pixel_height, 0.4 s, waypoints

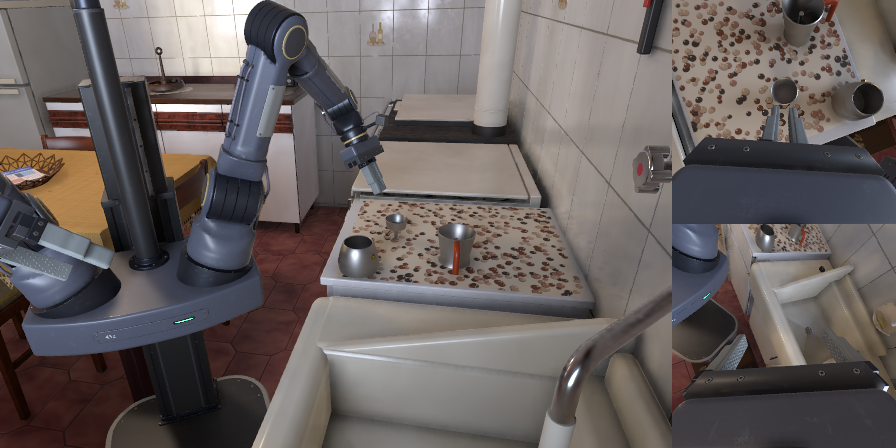R -308 269 462, 62 68 38, 76 -42 -49, 110. L 91 431 1070, 40 87 -29, -58 0 -81, 12. Camera 560, -1 44 90, 100 3 0

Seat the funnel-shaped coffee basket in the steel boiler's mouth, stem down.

R077263291500500500500 L388195112500500500500
